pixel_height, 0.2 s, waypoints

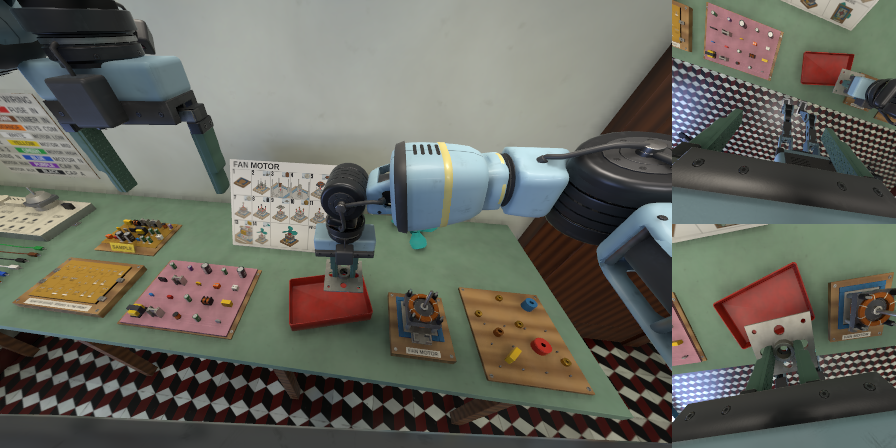R 18 407 297, 1 100 0, 100 -1 -5, 27. L -201 144 239, 0 100 0, 100 0 -3, 110. Base. Head 2 42. Camera 607, 0 67 74, 100 0 0

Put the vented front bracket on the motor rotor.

R343270200500500500494 L171179463500500500500 B499466489
